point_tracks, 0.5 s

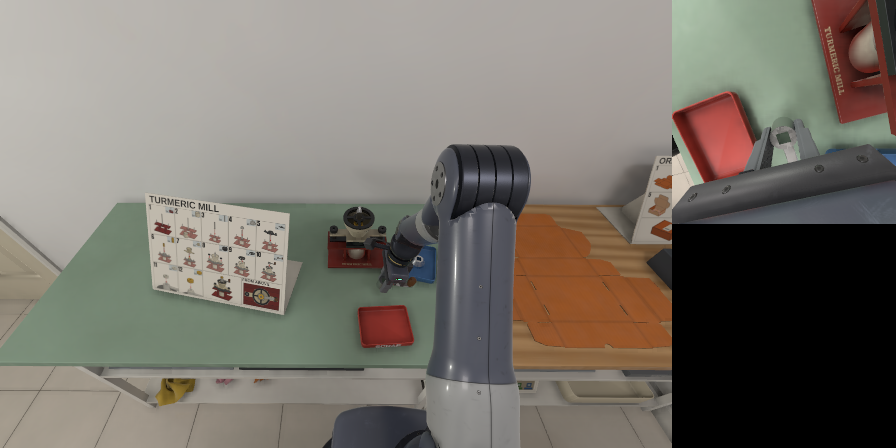R 140 173 853, -20 69 70, 0 -71 70, 31. Base. Camera 781, 0 -70 -71
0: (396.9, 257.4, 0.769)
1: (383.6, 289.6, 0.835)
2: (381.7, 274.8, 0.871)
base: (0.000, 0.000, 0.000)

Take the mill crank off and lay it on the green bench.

0: (395.4, 266.1, 0.793)
1: (382.1, 294.5, 0.864)
2: (380.8, 283.9, 0.890)
